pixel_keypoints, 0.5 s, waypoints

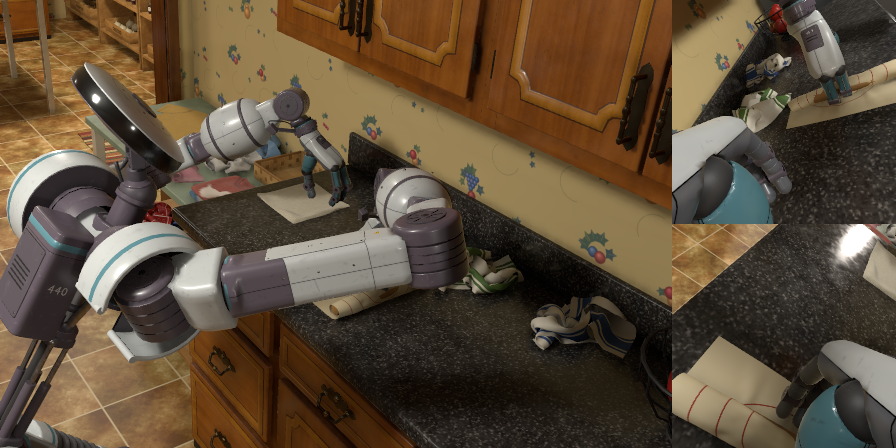R 92 137 1861, 19 97 15, -56 -2 83, 43, tips 21 26 153, 30 89 154, 5 90 155. L -34 -76 2077, -6 88 47, -89 -27 38, 45, tips 21 -26 153, 30 -91 155, 6 -91 154. Base. Camera 1957, 6 -88 -47

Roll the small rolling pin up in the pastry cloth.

R541518478548593499533579493t501506500i500496500m501497499 L489393500474451501498461499t500500500i500500500m500500500
